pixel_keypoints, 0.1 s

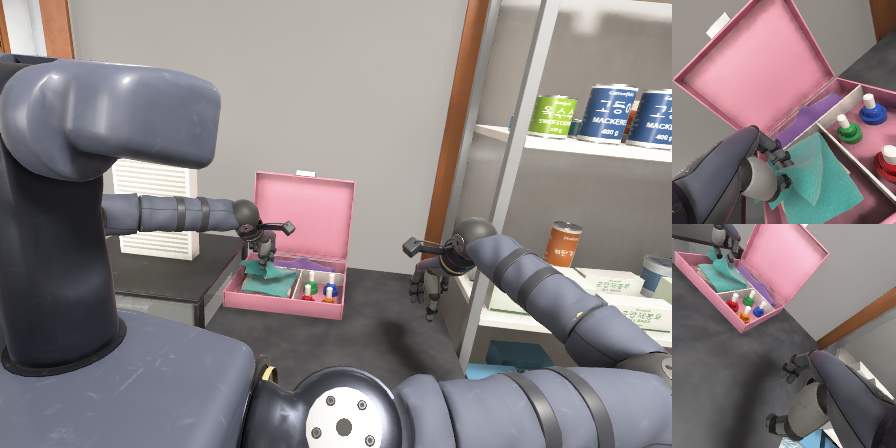R 184 172 783, -9 94 33, -16 -34 93, 52, tips 15 13 125, 23 81 125, 6 80 125, -10 40 66, -21 39 59. L -190 110 1015, -7 89 46, -17 44 -88, 2, tips 9 -38 123, 23 -53 124, 6 -58 126, -10 -43 56, -22 -42 51. Base. Camera 545, 9 -94 -33

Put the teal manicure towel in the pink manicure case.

R596543500591634504580608496t500499500i500500500m500500500r500500500l500500500 L429507498429568500431564493t509476491i498510496m500514493r500500501l501500500 B500500500
